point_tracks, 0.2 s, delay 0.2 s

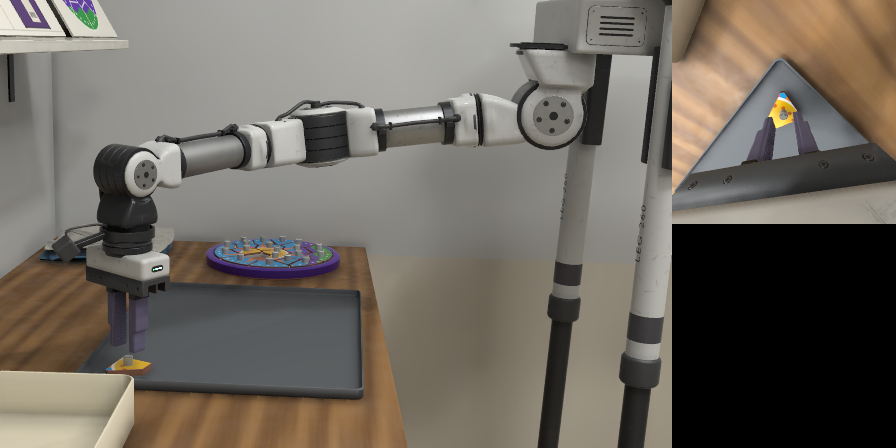R -275 152 1173, -4 98 20, -80 -15 58, 26. Base. Camera 1184, 4 -98 -20
0: (126.5, 249.6, 1.149)
1: (138.7, 342.1, 1.160)
2: (115.2, 334.1, 1.186)
base: (0.000, 0.000, 0.000)

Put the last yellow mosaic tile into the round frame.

0: (126.4, 255.2, 1.150)
1: (138.7, 347.6, 1.161)
2: (115.2, 339.4, 1.187)
